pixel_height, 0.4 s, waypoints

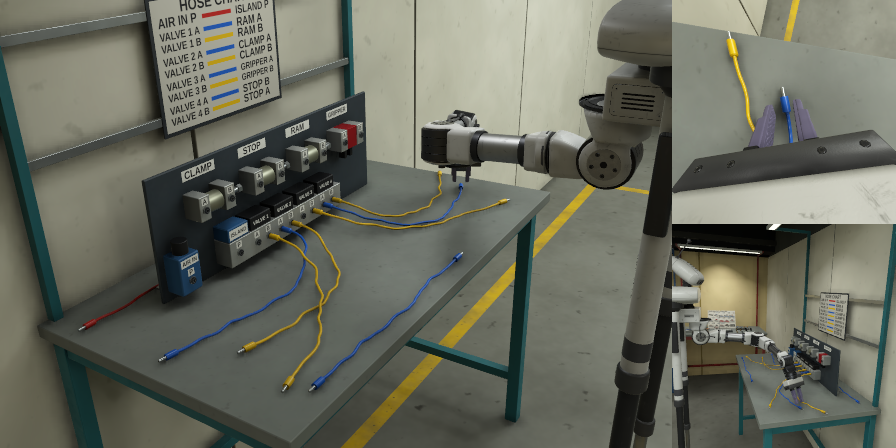R 338 727 1937, 9 87 49, 98 0 -17, 26. Base. Camera 769, -2 41 91, 100 4 0

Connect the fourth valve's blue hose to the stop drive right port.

R460184015500501500500 B500500500
